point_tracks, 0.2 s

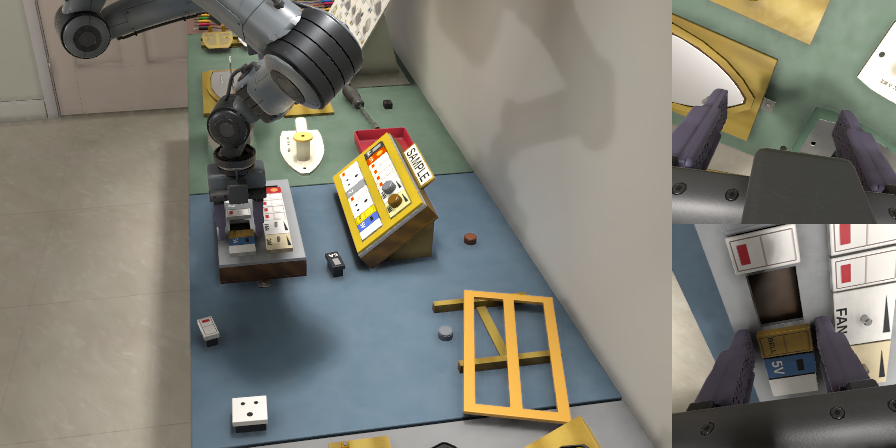R -167 9 1348, 0 84 54, 99 -8 14, 53. L -175 -380 1776, 6 75 66, 35 60 -71, 94. Base. Camera 789, 0 -84 -54
0: (234.9, 167.7, 1.283)
1: (218.5, 229.9, 1.343)
2: (260.2, 226.4, 1.353)
10: (252.0, 9.9, 1.697)
11: (266.1, 69.6, 1.736)
12: (252.2, 47.4, 1.817)
base: (0.000, 0.000, 0.000)

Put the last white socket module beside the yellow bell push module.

0: (234.7, 165.4, 1.265)
1: (215.4, 228.2, 1.326)
2: (263.0, 225.3, 1.334)
10: (252.0, 10.0, 1.697)
11: (266.2, 69.7, 1.736)
12: (252.2, 47.5, 1.817)
